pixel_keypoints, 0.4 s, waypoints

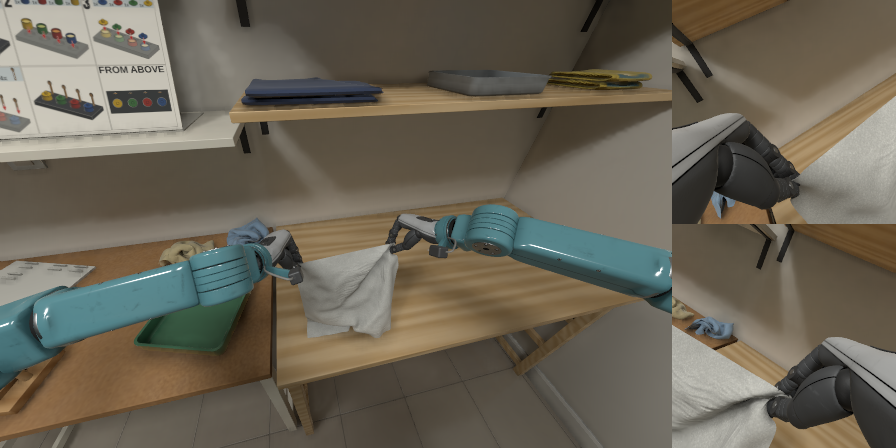R 137 59 553, -38 65 66, -32 -76 57, 0, tips 17 43 125, 22 51 126, 7 46 124. L -89 90 513, 30 56 77, 9 79 -61, 0, tips 12 -41 124, 21 -46 124, 4 -47 125. Base. Head -12 38. Camera 632, 0 -79 -62

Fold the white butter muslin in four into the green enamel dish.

R584485504556540499551527507t501530485i496477489m498493495 L433515504460563503461551503t507470485i497517491m501510494 B585500500 E499500
